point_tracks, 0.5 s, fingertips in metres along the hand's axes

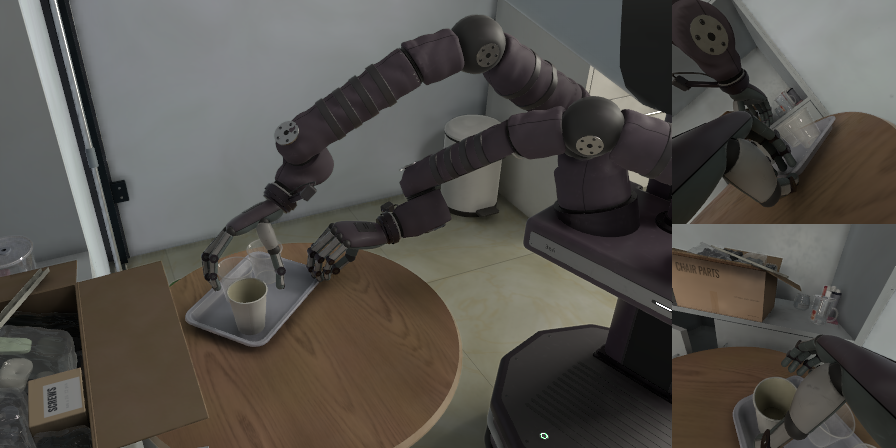R -156 105 1181, -3 100 6, -97 -1 -26, 97, tips 15 -15 139, 22 98 140, 4 97 141, -13 98 136, -28 101 121. L -33 95 1329, -59 76 26, 74 40 54, 8, tips 15 -28 139, 21 -50 141, 4 -53 140, -13 -49 136, -27 -48 121. Camera 1528, -2 -84 -55
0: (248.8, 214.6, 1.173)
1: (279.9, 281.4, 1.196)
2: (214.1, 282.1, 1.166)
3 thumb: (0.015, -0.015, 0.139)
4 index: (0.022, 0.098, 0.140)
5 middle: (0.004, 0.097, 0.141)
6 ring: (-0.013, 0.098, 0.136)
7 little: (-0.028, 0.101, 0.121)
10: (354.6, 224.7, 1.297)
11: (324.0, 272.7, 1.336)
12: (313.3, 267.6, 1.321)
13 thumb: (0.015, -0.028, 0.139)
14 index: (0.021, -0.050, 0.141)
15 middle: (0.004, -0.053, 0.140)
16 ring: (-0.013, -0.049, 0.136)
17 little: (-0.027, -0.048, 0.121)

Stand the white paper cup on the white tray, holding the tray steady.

0: (285.4, 170.8, 1.160)
1: (316.3, 239.2, 1.183)
2: (250.5, 238.9, 1.152)
4 index: (0.021, 0.098, 0.140)
5 middle: (0.004, 0.098, 0.140)
6 ring: (-0.013, 0.099, 0.136)
10: (354.8, 225.8, 1.299)
11: (322.9, 273.0, 1.336)
12: (315.3, 269.5, 1.325)
13 thumb: (0.016, -0.035, 0.138)
14 index: (0.021, -0.046, 0.139)
15 middle: (0.004, -0.052, 0.140)
16 ring: (-0.013, -0.047, 0.135)
